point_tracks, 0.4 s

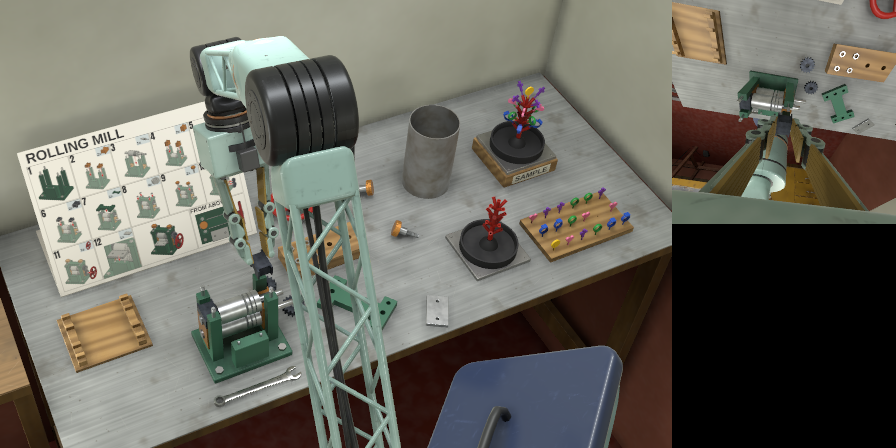R -144 40 1823, 14 89 44, 89 -31 35, 28. Base. Camera 1611, 4 -67 -74
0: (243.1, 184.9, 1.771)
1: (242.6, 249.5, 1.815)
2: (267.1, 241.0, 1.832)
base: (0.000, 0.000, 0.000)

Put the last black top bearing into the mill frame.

0: (248.4, 202.0, 1.798)
1: (255.1, 263.0, 1.846)
2: (265.3, 259.6, 1.852)
